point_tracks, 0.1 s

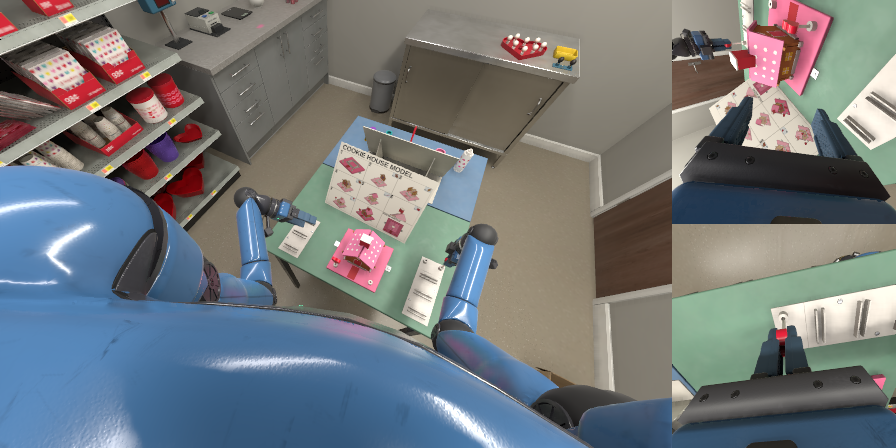R 434 145 859, 0 49 87, -47 77 -43, 11. L -108 -9 829, 80 32 51, -57 12 81, 80. Base. Camera 913, 0 -49 -87
0: (463.7, 248.7, 0.755)
1: (449.1, 257.6, 0.866)
2: (447.0, 264.3, 0.853)
10: (275.7, 209.3, 0.768)
11: (299.9, 222.3, 0.870)
12: (312.5, 218.9, 0.789)
base: (0.000, 0.000, 0.000)

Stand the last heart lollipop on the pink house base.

0: (461.0, 247.7, 0.736)
1: (446.0, 258.1, 0.845)
2: (444.6, 262.6, 0.836)
10: (275.6, 209.3, 0.768)
11: (299.9, 222.3, 0.870)
12: (312.4, 218.9, 0.789)
